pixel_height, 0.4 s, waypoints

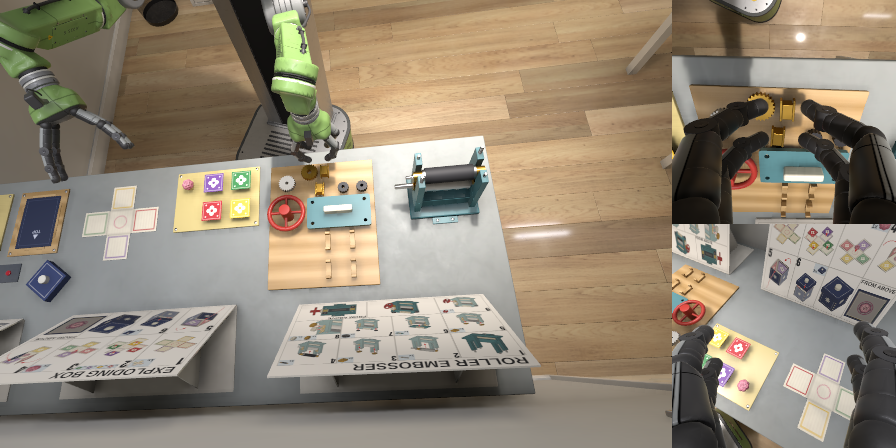R -583 652 398, 36 62 -70, -87 -5 -49, 126, tips 18 -74 147, 18 74 147, -18 74 147, -18 -74 147. L -141 825 487, 1 100 -2, 100 -1 4, 29, tips 19 23 146, 18 -23 147, -18 -23 147, -18 23 147. Base. Camera 918, -11 94 34, 99 12 0

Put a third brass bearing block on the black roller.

R091158266500500500500r500500500 L318151088501500500501t500500500i500500500m500500500r500500500 B500500500
